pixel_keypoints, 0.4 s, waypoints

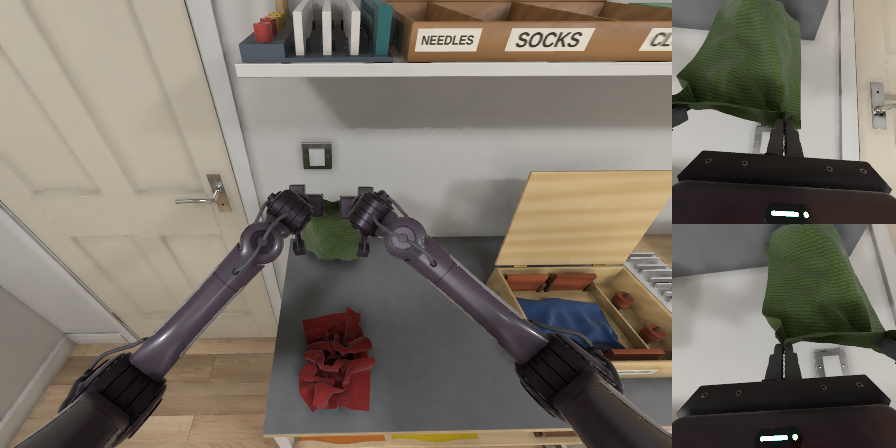R 64 -55 716, 0 -18 98, -100 0 0, 2. L -84 -59 714, 0 -18 98, -100 1 0, 2. Base. Head 0 42. Camera 1546, 0 -74 -67

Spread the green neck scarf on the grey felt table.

R532445458529434461523434461 L460444461463432463470432463 B500500500
